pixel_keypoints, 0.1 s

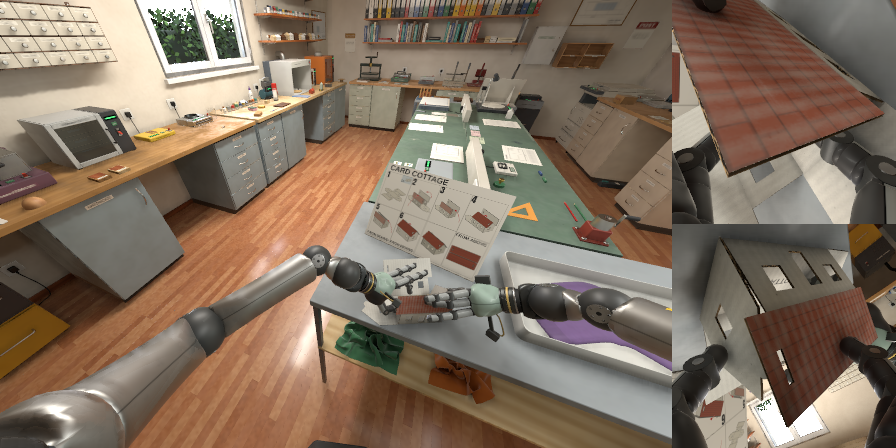R 284 204 626, -75 17 65, -65 2 -76, 90, tips 0 -55 145, 23 103 129, 0 53 146, -23 103 129. L 201 224 672, 77 44 47, -51 86 4, 38, tips 0 28 144, 23 -101 130, 0 -28 146, -23 -101 130. Base. Camera 1499, 0 -77 -64

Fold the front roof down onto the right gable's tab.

R647610505603601494592615511t500503501i500500500m500499500r500500500 L538596509559629509572597508t500520503i500498499m500499500r500498499 B500500500
